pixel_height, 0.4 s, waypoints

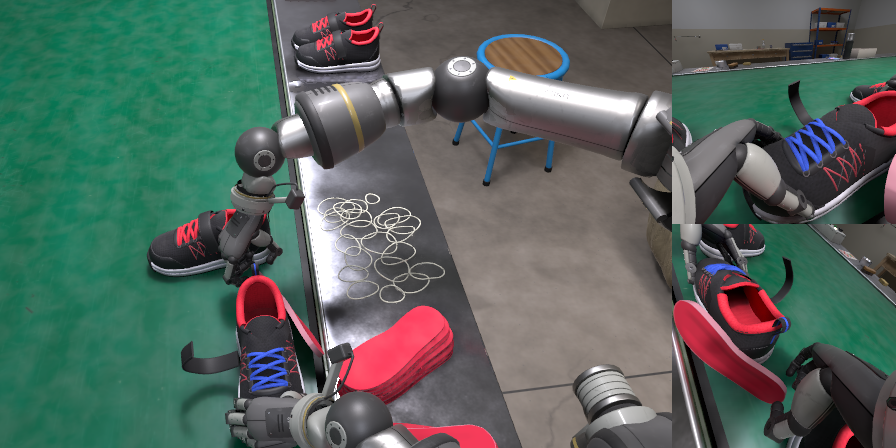R -121 754 667, 31 95 2, -76 27 -59, 22, tips 13 15 91, 14 63 91, 5 36 63, -9 33 56, -18 33 50. L -89 763 445, -9 79 61, 99 0 14, 75, tips 13 5 105, 18 -82 106, 4 -83 106, -10 -87 102, -23 -81 89. Camera 788, 0 70 72, 100 0 0

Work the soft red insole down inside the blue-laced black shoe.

R264282012500500500501t500500500i500501500m500500500r500500500l500500500 L269402024500500500485t500459498i499522501m500512500r500504501l500501501
